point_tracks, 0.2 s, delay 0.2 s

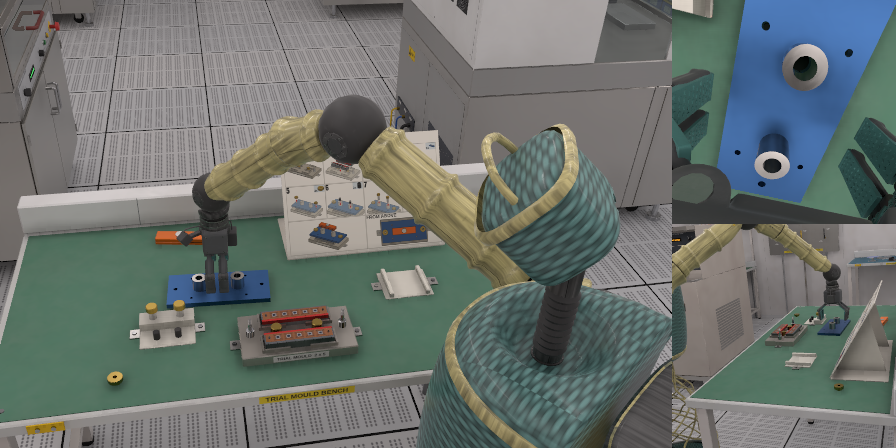R -279 122 1730, -4 83 55, -13 -55 82, 112. Base. Camera 1122, 3 -83 -56
0: (214.1, 232.8, 1.663)
1: (216.8, 292.3, 1.676)
2: (216.9, 258.0, 1.784)
base: (0.000, 0.000, 0.000)

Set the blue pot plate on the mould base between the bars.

0: (214.5, 236.6, 1.671)
1: (217.2, 295.8, 1.683)
2: (217.3, 261.6, 1.792)
